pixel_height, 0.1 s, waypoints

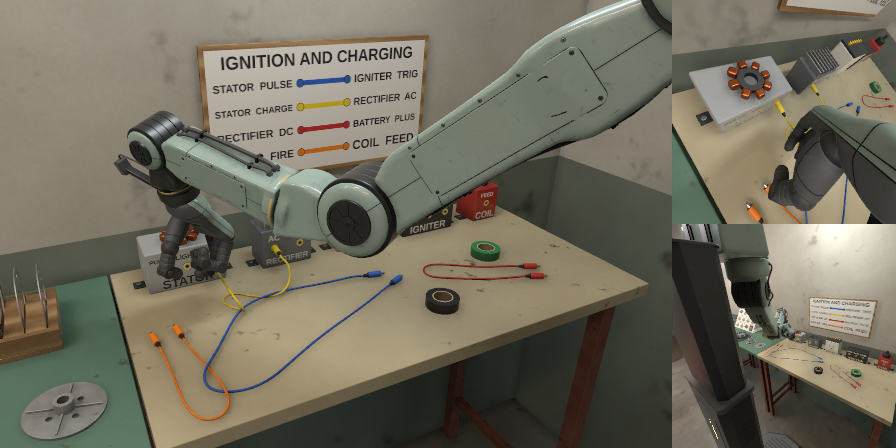R -250 491 823, -23 93 -29, 60 36 71, 15, tips 22 33 128, 23 81 131, 8 52 89, -13 48 79. Base. Camera 562, 0 42 91, 100 -1 0

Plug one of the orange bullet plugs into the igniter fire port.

R177289071524467490501t500500500i500501499m500500500r500500500 B500500500
